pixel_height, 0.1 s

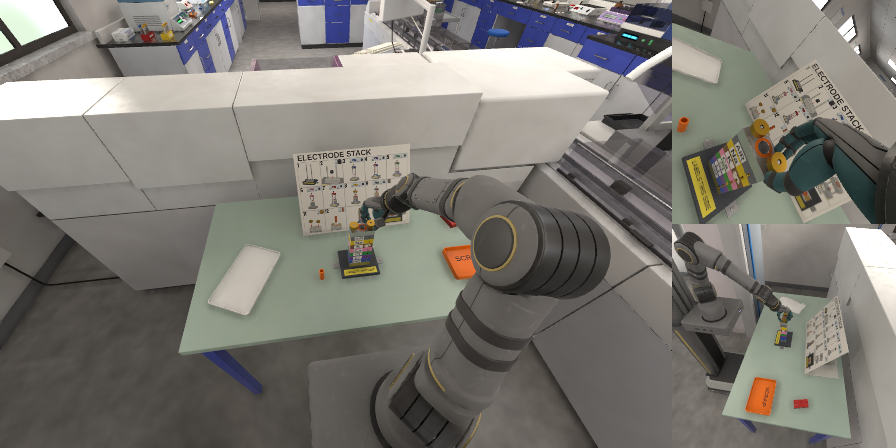R 103 555 504, 0 100 -2, -52 1 85, 26, tips 13 20 104, 21 59 105, 6 59 105. Base. Head -8 48. Camera 761, 0 74 67, 100 0 0

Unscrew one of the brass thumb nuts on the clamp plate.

R370222207501546500499t500500500i500500500m500500500 B500500500
